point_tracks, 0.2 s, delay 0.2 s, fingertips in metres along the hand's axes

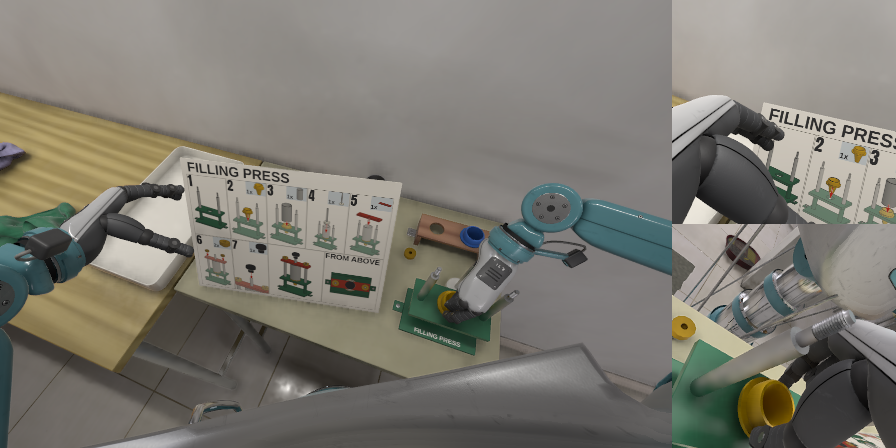R 215 143 526, -14 47 87, -64 63 -44, 25, tips 15 18 124, 15 72 125, 6 45 64. L -242 -7 450, 69 10 72, 39 78 -49, 96, tips 15 12 123, 21 -106 124, 4 -106 125. Base. Camera 623, 0 -57 -82
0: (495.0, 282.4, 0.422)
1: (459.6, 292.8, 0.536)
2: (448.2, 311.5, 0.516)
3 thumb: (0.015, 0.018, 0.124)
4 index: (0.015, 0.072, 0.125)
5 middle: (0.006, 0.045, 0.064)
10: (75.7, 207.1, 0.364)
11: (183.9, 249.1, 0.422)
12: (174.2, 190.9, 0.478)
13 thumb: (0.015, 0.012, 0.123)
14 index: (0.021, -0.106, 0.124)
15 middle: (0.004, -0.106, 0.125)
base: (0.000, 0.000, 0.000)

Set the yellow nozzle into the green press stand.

0: (491.6, 285.2, 0.431)
1: (457.6, 295.0, 0.545)
2: (446.4, 313.1, 0.525)
3 thumb: (0.015, 0.017, 0.124)
4 index: (0.015, 0.073, 0.125)
10: (75.9, 207.0, 0.364)
11: (184.0, 249.0, 0.422)
12: (174.3, 190.8, 0.479)
